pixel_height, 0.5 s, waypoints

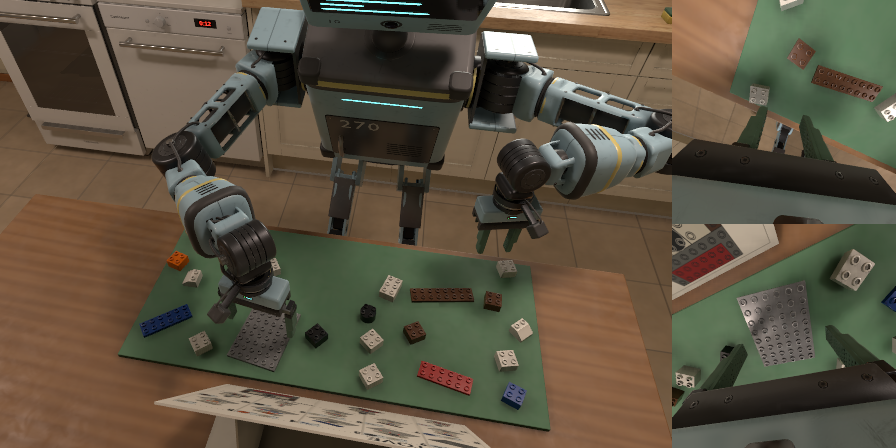R -130 786 502, 1 100 1, -94 0 33, 110. L 328 744 655, 1 100 0, -100 1 -8, 46. Base. Camera 843, 1 72 69, 100 -1 0

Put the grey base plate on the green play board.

R261320057500500500500 L510257056500496500500 B500500500
